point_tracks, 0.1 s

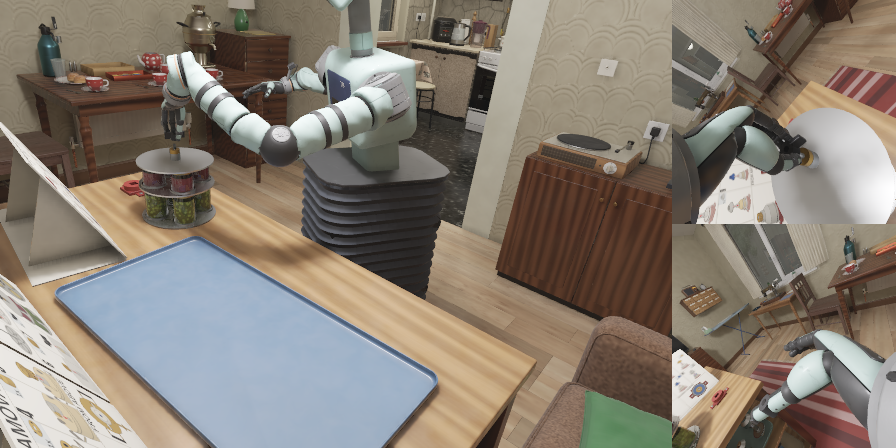R -292 -469 1710, -48 61 -63, -86 -19 47, 81, tips 13 -10 103, 18 89 104, 3 90 105. L -417 -231 1218, -8 89 45, 69 37 -62, 15, tips 13 -24 105, 18 -52 105, 3 -52 105. Base. Camera 607, 8 -89 -45
0: (273.4, 80.5, 1.786)
1: (265.6, 95.2, 1.686)
2: (244.1, 93.4, 1.734)
3: (0.013, -0.010, 0.103)
4: (0.018, 0.089, 0.104)
5: (0.003, 0.090, 0.105)
10: (170.3, 86.6, 1.164)
11: (177.3, 135.6, 1.207)
12: (170.9, 132.2, 1.229)
13: (0.013, -0.024, 0.105)
14: (0.018, -0.052, 0.105)
15: (0.003, -0.052, 0.105)
base: (0.000, 0.000, 0.000)

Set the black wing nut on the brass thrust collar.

0: (273.4, 80.5, 1.785)
1: (265.6, 95.2, 1.686)
2: (244.1, 93.4, 1.734)
10: (170.0, 87.8, 1.163)
11: (175.8, 135.8, 1.213)
12: (172.1, 133.8, 1.225)
13: (0.015, -0.037, 0.101)
14: (0.017, -0.043, 0.103)
15: (0.004, -0.048, 0.104)
